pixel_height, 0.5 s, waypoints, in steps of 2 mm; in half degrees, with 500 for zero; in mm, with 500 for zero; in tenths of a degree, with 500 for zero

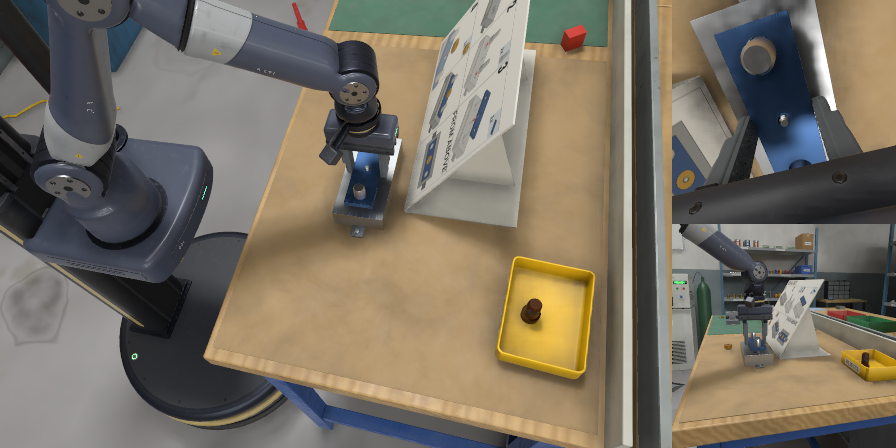R -55 756 543, 0 100 0, -97 0 25, 50. Base. Camera 1678, -13 86 49, 99 15 0

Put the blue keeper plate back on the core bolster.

R367168458500500500490 B501499501
